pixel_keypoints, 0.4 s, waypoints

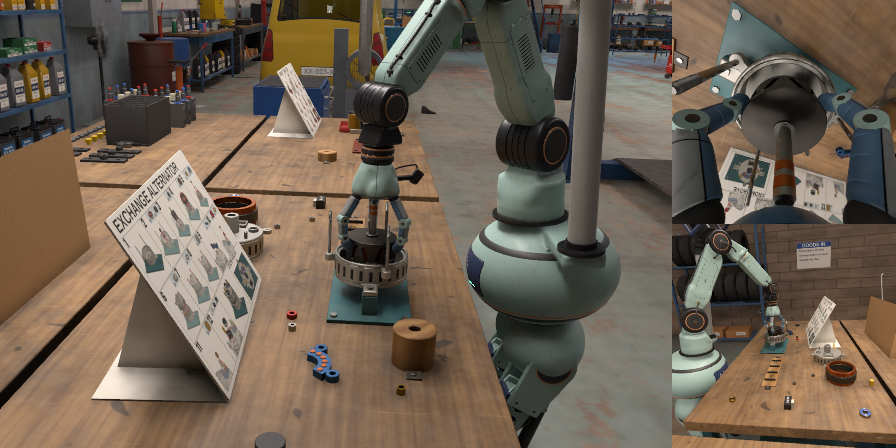R 68 29 1218, -4 95 31, -5 31 -95, 86, tips 0 -51 146, 44 25 147, -44 26 147. Base. Camera 536, 3 -95 -32

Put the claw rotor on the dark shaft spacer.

R539428500535506505535537495t500492500i507504500m493504500
